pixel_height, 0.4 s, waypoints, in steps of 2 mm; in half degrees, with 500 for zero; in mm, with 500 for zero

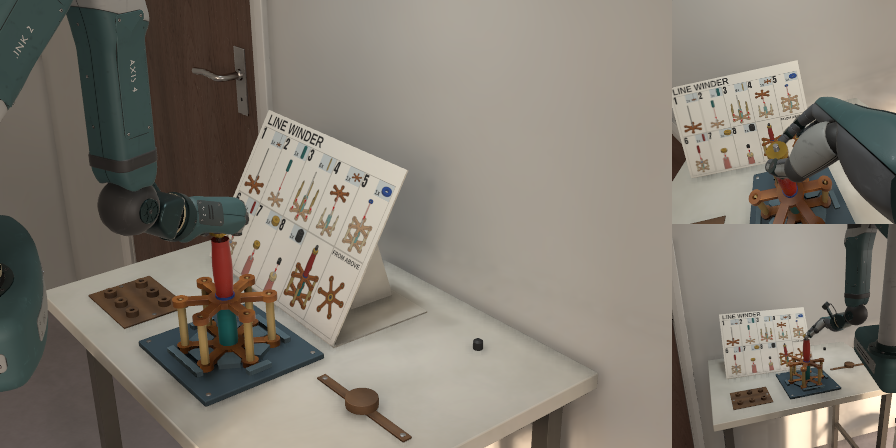R -190 563 1288, -13 62 77, 99 0 16, 15, tips 14 25 124, 15 66 125, 7 45 63. Camera 1538, -1 40 92, 100 3 0

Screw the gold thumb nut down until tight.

R219225489432443467502t500499500i500502500m500500500
